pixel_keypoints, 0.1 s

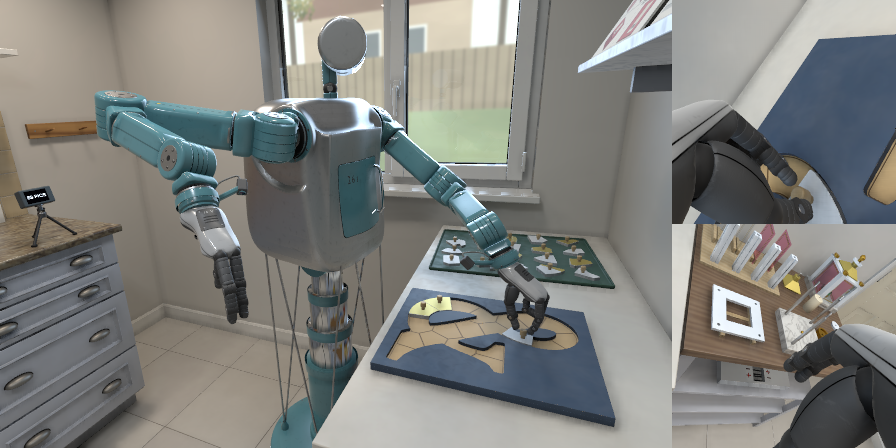R -165 110 605, 4 96 29, 49 23 -84, 96, tips 15 -12 123, 21 106 124, 4 106 125. L 411 223 861, 5 96 29, -70 -17 69, 8, tips 15 -31 124, 16 -62 126, 7 -45 64. Base. Camera 527, -4 -96 -28

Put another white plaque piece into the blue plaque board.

R383493499 L692562503678633506694641501t500501500i500499500m500500504 B500500500
